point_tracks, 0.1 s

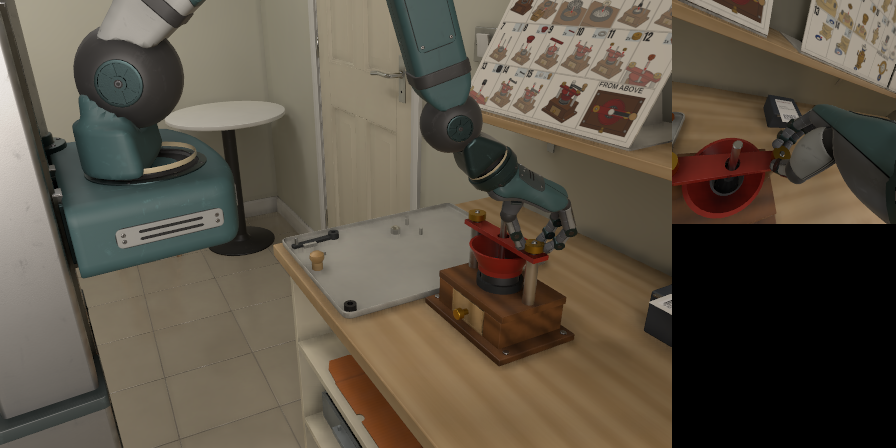R 283 25 797, 14 77 63, 97 2 -24, 17, tips 13 31 123, 25 59 125, 8 67 125. Base. Camera 525, -4 -92 -40
0: (539.6, 171.6, 0.722)
1: (518.4, 239.9, 0.802)
2: (545.2, 240.6, 0.793)
3: (0.013, 0.031, 0.123)
4: (0.025, 0.059, 0.125)
5: (0.008, 0.067, 0.125)
base: (0.000, 0.000, 0.000)

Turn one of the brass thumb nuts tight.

0: (539.5, 174.3, 0.715)
1: (524.6, 241.3, 0.796)
2: (540.5, 242.0, 0.790)
3: (0.023, 0.063, 0.109)
4: (0.021, 0.045, 0.119)
5: (0.006, 0.048, 0.117)
base: (0.000, 0.000, -0.001)
